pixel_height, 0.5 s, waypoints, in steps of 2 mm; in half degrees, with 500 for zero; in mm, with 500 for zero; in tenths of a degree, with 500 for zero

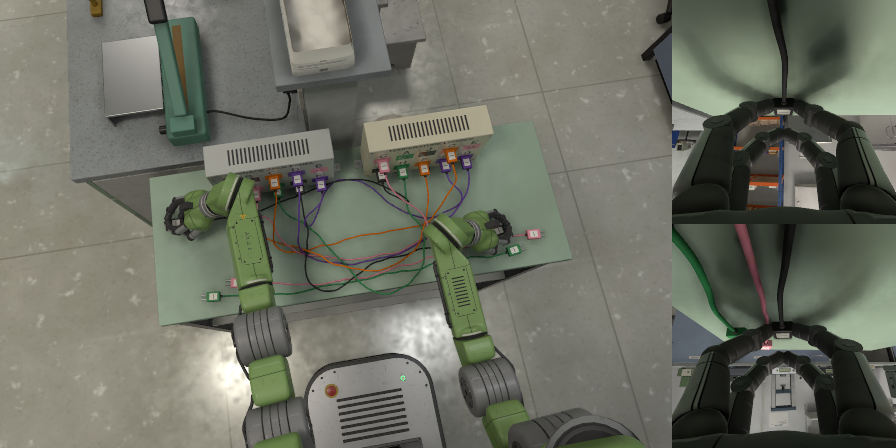R 403 1137 285, 70 68 23, -31 0 95, 18, tips 18 -18 146, 18 15 146, -18 4 147, -18 -6 147. L -392 1137 304, -73 68 -5, 7 0 -100, 18, tips 19 16 146, 18 -18 146, -18 -6 146, -18 5 146. Base. Camera 2014, 0 97 25, 100 0 0

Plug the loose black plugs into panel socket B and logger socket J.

R500222456501491500484t500525488i500467481m500465475r500536475 L174222454500509500485t500488495i500518494m500514493r500486492 B500500500
